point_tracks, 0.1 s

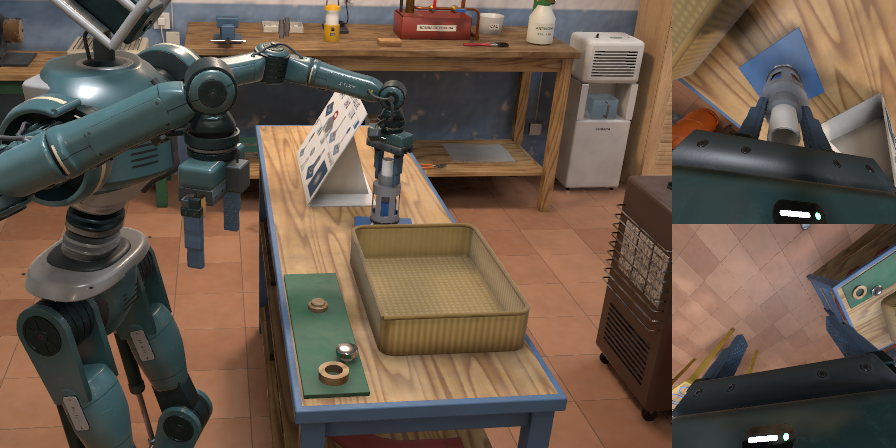R -162 20 1108, -4 91 41, 26 -39 88, 110. L 128 -118 2072, -4 91 42, -73 -31 61, 46. Base. Camera 899, 4 -91 -41
0: (211.5, 153.1, 1.059)
1: (193.3, 259.2, 1.051)
2: (231.9, 219.5, 1.166)
10: (389.4, 129.5, 2.022)
11: (376.4, 172.0, 2.092)
12: (396.6, 179.3, 2.052)
base: (0.000, 0.000, 0.000)

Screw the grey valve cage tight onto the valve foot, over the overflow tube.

0: (212.1, 153.1, 1.060)
1: (193.9, 259.1, 1.052)
2: (232.4, 219.5, 1.166)
10: (388.9, 130.8, 2.025)
11: (378.2, 173.6, 2.093)
12: (393.9, 180.1, 2.057)
